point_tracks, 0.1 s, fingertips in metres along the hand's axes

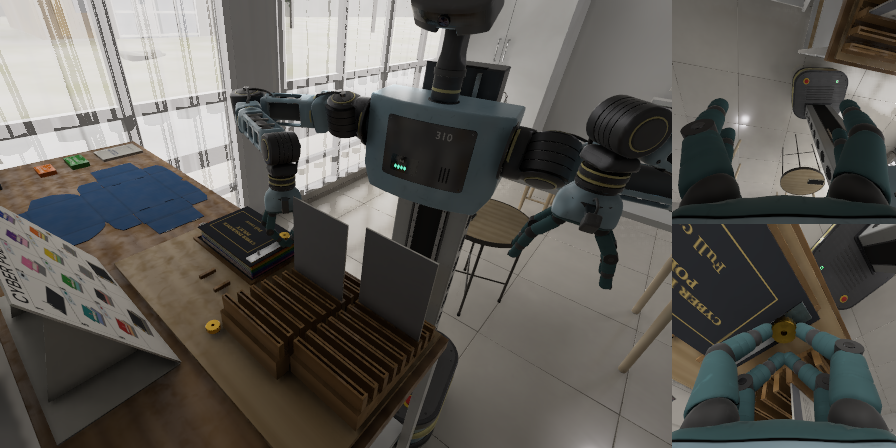R -123 34 838, -2 88 48, 97 -9 22, 19, tips 18 -17 130, 19 18 131, -19 5 130, -19 -5 130. L 366 58 570, -5 84 55, -85 -32 42, 112, tips 19 66 131, 19 -66 131, -19 -66 131, -19 66 131. Base. Camera 576, 5 -84 -55
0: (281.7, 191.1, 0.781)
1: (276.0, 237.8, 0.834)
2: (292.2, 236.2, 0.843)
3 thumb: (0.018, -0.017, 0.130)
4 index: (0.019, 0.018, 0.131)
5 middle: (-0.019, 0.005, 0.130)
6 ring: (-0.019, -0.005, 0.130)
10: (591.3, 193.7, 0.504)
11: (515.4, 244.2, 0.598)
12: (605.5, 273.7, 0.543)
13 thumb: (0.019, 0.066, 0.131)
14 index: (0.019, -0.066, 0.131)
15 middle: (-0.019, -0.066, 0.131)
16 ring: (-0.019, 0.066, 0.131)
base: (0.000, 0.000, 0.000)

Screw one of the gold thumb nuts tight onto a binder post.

0: (279.8, 190.8, 0.780)
1: (275.5, 235.5, 0.841)
2: (284.5, 237.9, 0.834)
3 thumb: (0.018, -0.001, 0.123)
4 index: (0.019, -0.007, 0.119)
5 middle: (-0.019, -0.017, 0.117)
6 ring: (-0.019, 0.016, 0.117)
10: (591.5, 193.8, 0.505)
11: (515.6, 244.3, 0.598)
12: (605.6, 273.8, 0.543)
